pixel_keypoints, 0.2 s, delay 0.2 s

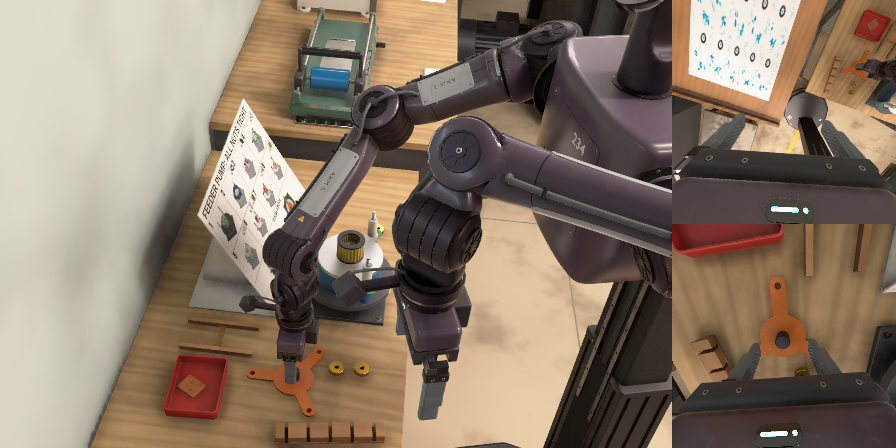R -81 265 1499, -4 75 67, 12 -66 74, 68. L 91 161 887, -4 75 66, -14 -66 74, 110. Base. Camera 1245, 4 -75 -66

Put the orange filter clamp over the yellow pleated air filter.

R457651508454738509460688506 L590601500 B500500500
